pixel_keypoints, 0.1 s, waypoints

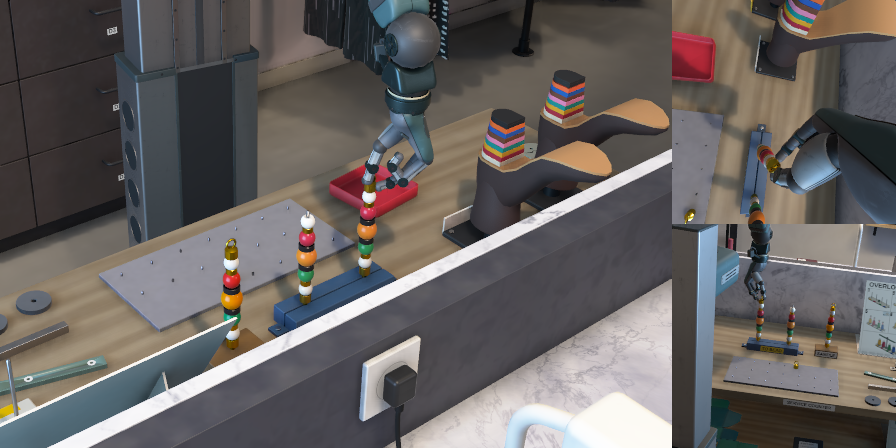R 61 -65 1677, -63 68 38, 77 49 41, 2, tips 11 34 124, 16 58 124, 7 44 65. Base. Camera 1048, 4 -84 -54

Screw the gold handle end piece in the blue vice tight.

R583374472535429501542442495t505505499i501497499m499500502 B500500500
